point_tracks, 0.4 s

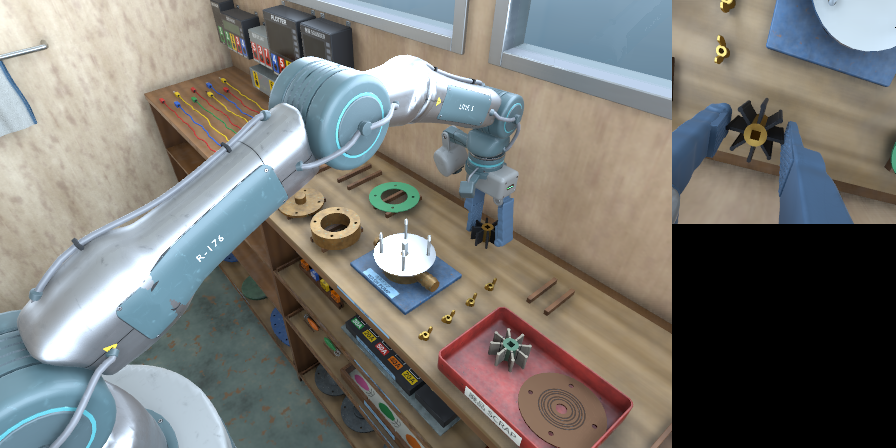R 285 1 916, 8 77 63, -58 -48 66, 58. Base. Camera 676, -8 -77 -64
0: (482.4, 174.3, 0.840)
1: (490.3, 233.2, 0.891)
2: (460.5, 214.7, 0.942)
base: (0.000, 0.000, 0.000)

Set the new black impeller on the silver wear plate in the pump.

0: (483.4, 164.8, 0.828)
1: (491.2, 225.0, 0.878)
2: (461.2, 206.9, 0.929)
